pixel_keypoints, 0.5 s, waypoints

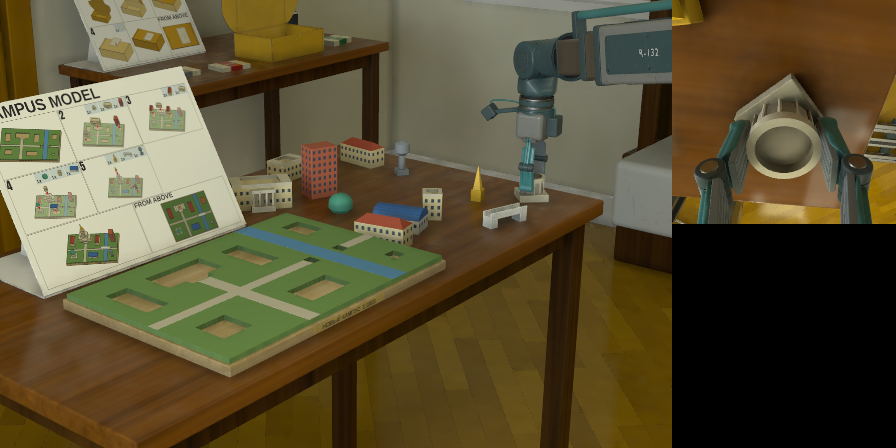R 367 -83 2071, 1 94 33, 51 -29 81, 46. Base. Camera 646, 0 -94 -33

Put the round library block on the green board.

R685303473675406475687394472
